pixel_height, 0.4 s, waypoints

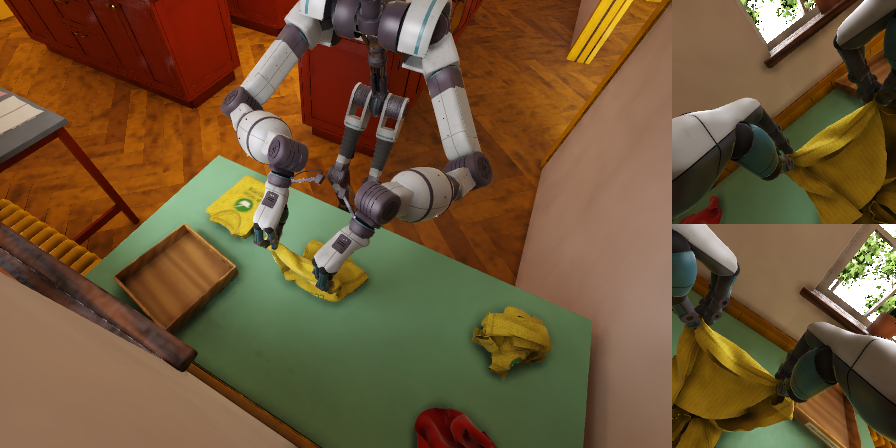R -160 775 479, -8 98 -18, -43 -20 -88, 0, tips 21 43 154, 29 62 154, 6 61 154. L -8 776 369, -13 98 -15, 65 20 74, 0, tips 22 -43 154, 31 -64 155, 6 -63 154. Base. Camera 974, 2 82 58, 100 -2 0

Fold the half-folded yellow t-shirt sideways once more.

R263257173499505500500t502521494i500491496m500496498 L314296172501498498500t501483495i499510496m500503499 B501500500
